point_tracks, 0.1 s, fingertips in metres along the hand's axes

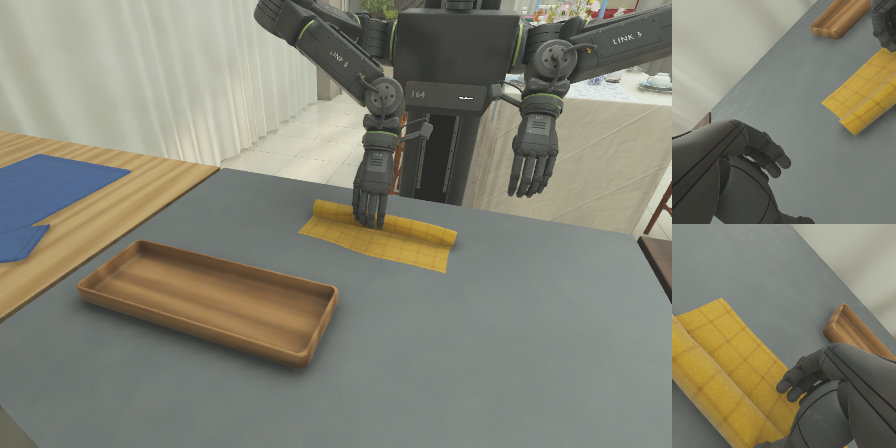R 82 -19 688, 3 78 63, -25 61 -75, 46, tips 12 9 105, 18 68 106, 3 68 106, -10 69 102, -23 70 92. L 318 -73 656, 0 83 55, 36 -51 78, 46, tips 12 -10 104, 18 -69 105, 3 -69 106, -11 -69 102, -23 -70 92. Base. Camera 403, 0 -83 -55
0: (381.9, 155.6, 0.613)
1: (381.3, 202.9, 0.713)
2: (375.8, 224.0, 0.663)
3 thumb: (0.012, 0.009, 0.105)
4 index: (0.018, 0.068, 0.106)
5 middle: (0.003, 0.068, 0.106)
6 ring: (-0.010, 0.069, 0.102)
7 little: (-0.023, 0.070, 0.092)
10: (533.8, 114.7, 0.590)
11: (513.4, 174.3, 0.682)
12: (514.0, 190.1, 0.631)
13 thumb: (0.012, -0.010, 0.104)
14 index: (0.018, -0.069, 0.105)
15 middle: (0.003, -0.069, 0.106)
16 ring: (-0.011, -0.069, 0.102)
17 little: (-0.023, -0.070, 0.092)
base: (0.000, 0.000, 0.000)

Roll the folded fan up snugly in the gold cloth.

0: (384.8, 157.7, 0.640)
1: (382.7, 207.9, 0.731)
2: (378.0, 224.6, 0.682)
3 thumb: (0.012, 0.012, 0.105)
4 index: (0.018, 0.065, 0.106)
5 middle: (0.003, 0.066, 0.106)
6 ring: (-0.010, 0.066, 0.102)
7 little: (-0.023, 0.069, 0.092)
10: (533.8, 114.5, 0.590)
11: (513.5, 174.1, 0.682)
12: (514.1, 189.9, 0.631)
13 thumb: (0.013, -0.010, 0.104)
